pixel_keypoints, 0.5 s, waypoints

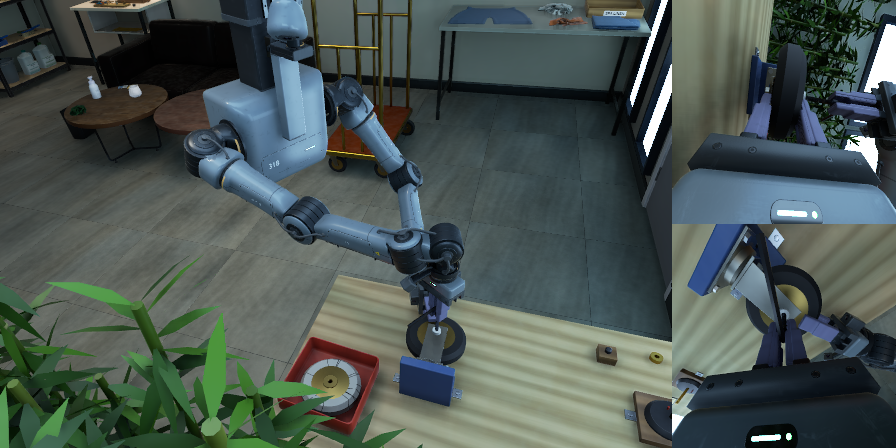R 240 207 1108, 6 80 60, -58 -46 67, 11. L 247 253 1205, 0 60 -80, -7 -80 -60, 36. Base. Camera 1014, -7 -79 -60

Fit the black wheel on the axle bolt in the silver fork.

R604577503603636507598629500 L588595499596642508595650490 B500500500
